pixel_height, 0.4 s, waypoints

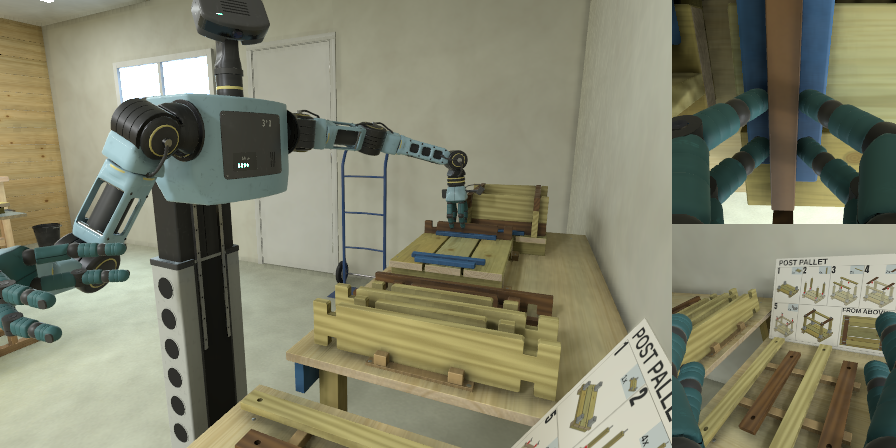R -285 157 431, 100 7 -2, -3 12 -99, 112, tips 19 -66 131, 19 66 131, -19 66 131, -19 -66 131. L 422 291 1377, 9 100 -2, -45 2 -89, 16, tips 19 16 130, 19 -17 131, -19 -16 131, -19 16 131. Base. Camera 399, 0 20 98, 100 1 0

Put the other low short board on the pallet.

R084285242500500500500 L457222110501500499508t500504500i500497500m500497500r500504500 B500500500
